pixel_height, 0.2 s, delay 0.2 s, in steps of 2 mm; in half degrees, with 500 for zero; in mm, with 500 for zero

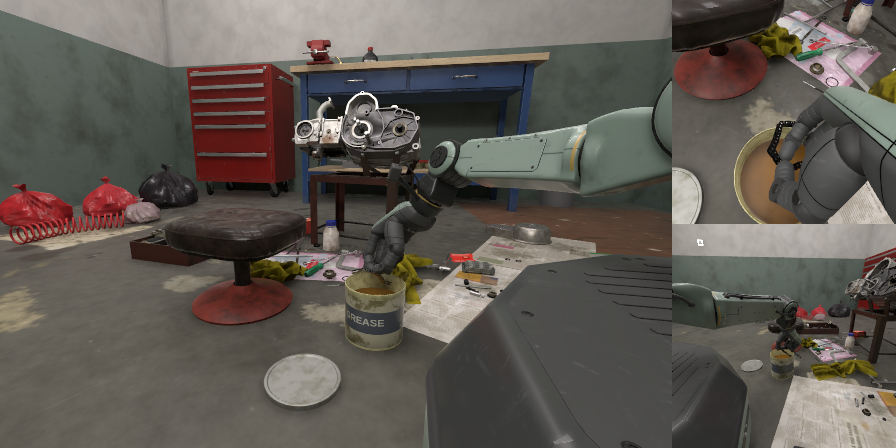R 78 249 618, -34 87 -35, -29 25 92, 0, tips 22 45 128, 26 65 130, 8 54 75, -13 52 68. Camera 380, 0 22 97, 100 0 0

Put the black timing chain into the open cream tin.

R373271070499500501501t501506497i501494496m500500500r500500500
